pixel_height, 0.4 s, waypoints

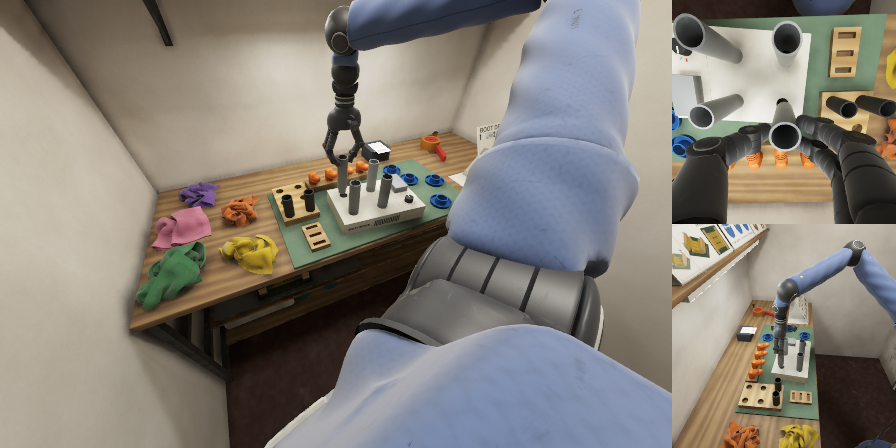R 25 395 743, -1 100 1, -95 0 -32, 28, tips 0 -27 176, 15 24 178, -15 23 178. Base. Head -46 44. Camera 629, 0 70 72, 100 0 0

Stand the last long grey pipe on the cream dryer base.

R343159230500500500485t500518494i500484495m500485495 B500500500
